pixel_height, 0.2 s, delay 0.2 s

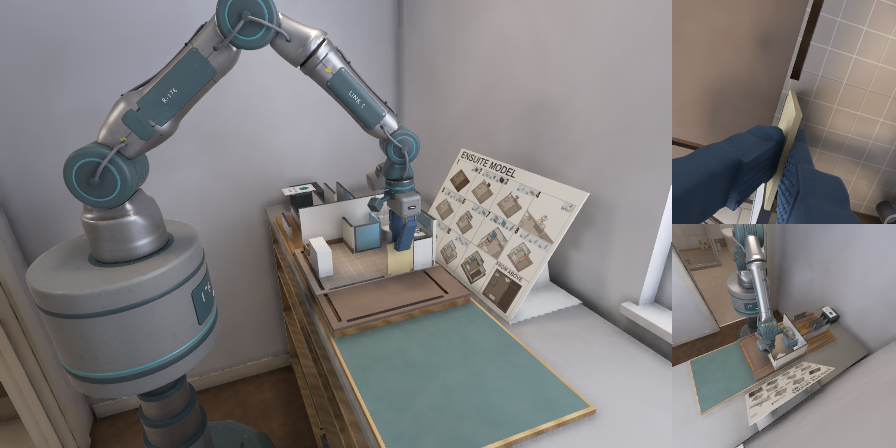R 120 454 861, 0 100 1, -30 -1 95, 3. Base. Camera 562, -3 41 91, 100 7 0

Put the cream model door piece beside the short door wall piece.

R399248103500500500497 B500500500
